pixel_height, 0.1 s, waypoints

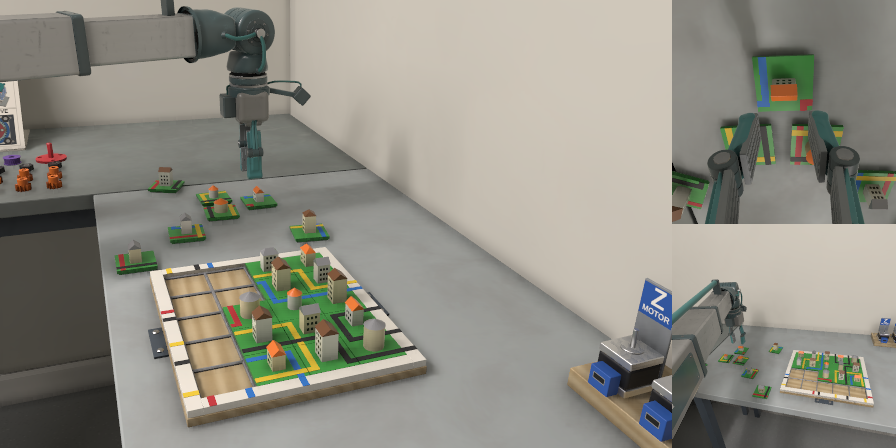R -141 331 1071, 0 100 0, 37 0 -93, 36. Base. Camera 404, 1 38 93, 100 -2 0

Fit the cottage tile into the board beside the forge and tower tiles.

R253171063500501501500 B500500500
